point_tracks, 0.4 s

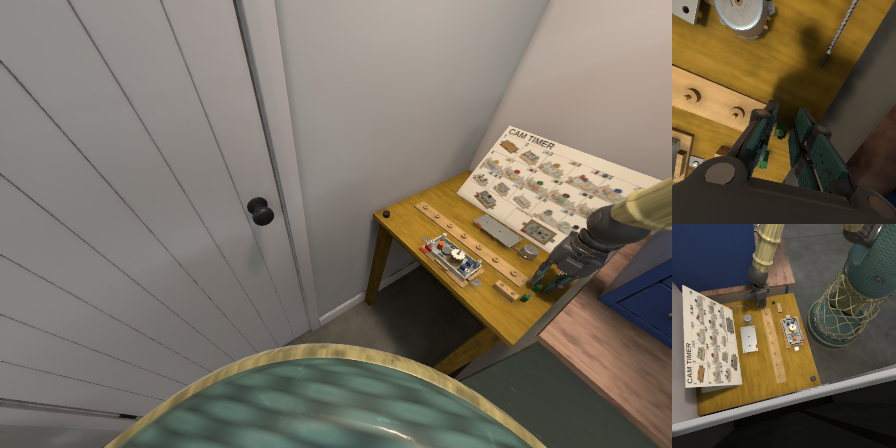R 598 163 641, 0 70 71, 63 56 -55, 25. Camera 1413, 0 -70 -72
0: (576.3, 254.7, 0.556)
1: (535.3, 274.5, 0.653)
2: (553.2, 285.4, 0.629)

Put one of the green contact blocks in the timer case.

0: (575.4, 255.9, 0.557)
1: (534.6, 275.4, 0.655)
2: (552.4, 286.3, 0.631)
